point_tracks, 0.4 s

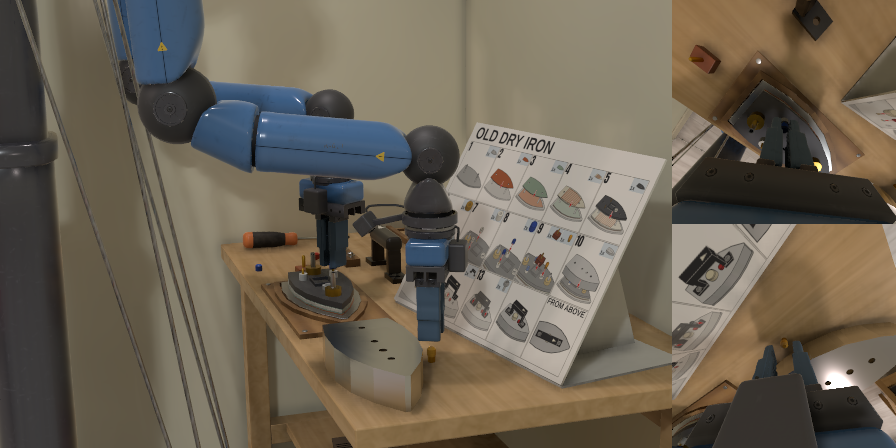R 122 133 1441, 3 97 22, -22 22 -95, 26. L -5 53 1735, 2 98 22, 73 13 -67, 11. Base. Camera 1296, -3 -98 -22
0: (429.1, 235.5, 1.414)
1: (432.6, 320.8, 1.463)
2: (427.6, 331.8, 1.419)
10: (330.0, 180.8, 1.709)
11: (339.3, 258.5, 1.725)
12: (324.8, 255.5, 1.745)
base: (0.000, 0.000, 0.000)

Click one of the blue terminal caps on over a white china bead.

0: (429.2, 235.5, 1.414)
1: (432.7, 320.8, 1.462)
2: (427.8, 331.8, 1.419)
10: (330.1, 187.5, 1.711)
11: (336.9, 264.5, 1.731)
12: (327.5, 262.5, 1.744)
